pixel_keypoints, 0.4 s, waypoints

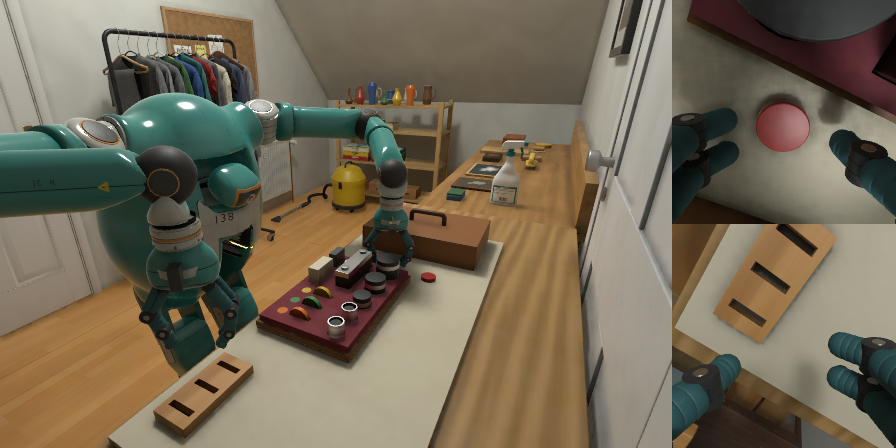R -199 160 535, 2 93 37, 99 -7 13, 54, tips 0 -36 145, 12 35 146, -12 35 146. L 143 94 1004, 2 93 38, -99 -3 12, 57, tips 0 37 146, 12 -37 147, -12 -36 147. Base. Camera 508, -2 -93 -37

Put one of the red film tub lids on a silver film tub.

R347554501332669499389660501t500500500i500499500m500499500 L553496505542557504562558506t500484497i500512498m500513498 B500500500
